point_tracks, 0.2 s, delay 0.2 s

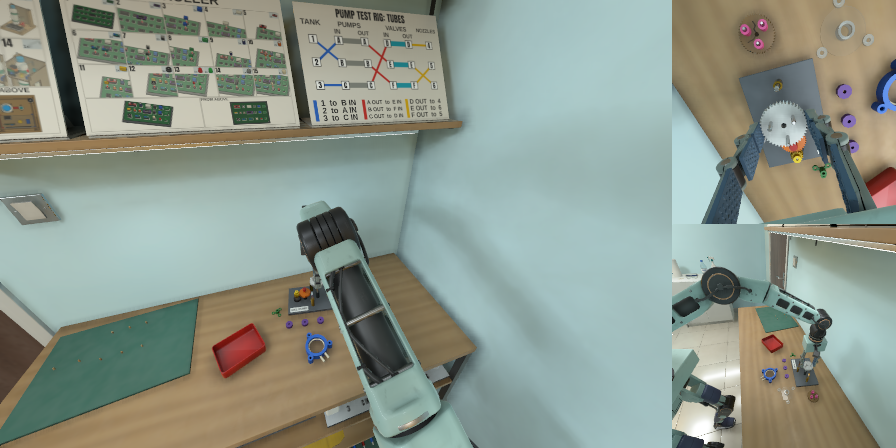R -75 209 876, 0 85 52, 17 51 -84, 56. Base. Camera 1535, 0 -85 -52
0: (314.3, 252.4, 0.814)
1: (315.0, 269.8, 0.908)
2: (316.9, 283.6, 0.845)
base: (0.000, 0.000, 0.000)

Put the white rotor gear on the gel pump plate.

0: (314.1, 253.2, 0.815)
1: (314.9, 271.3, 0.906)
2: (316.6, 283.4, 0.850)
